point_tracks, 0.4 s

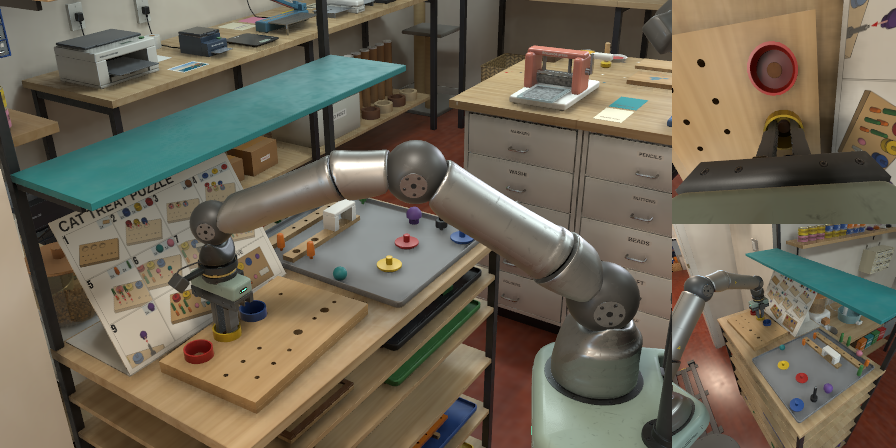R -200 197 1430, 5 89 44, -79 -24 56, 17. Base. Camera 832, -5 -89 -44
0: (218.5, 273.8, 1.377)
1: (233.4, 333.5, 1.420)
2: (219.1, 327.2, 1.440)
base: (0.000, 0.000, 0.000)

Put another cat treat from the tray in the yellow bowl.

0: (218.9, 274.3, 1.377)
1: (233.6, 333.9, 1.420)
2: (219.4, 327.6, 1.441)
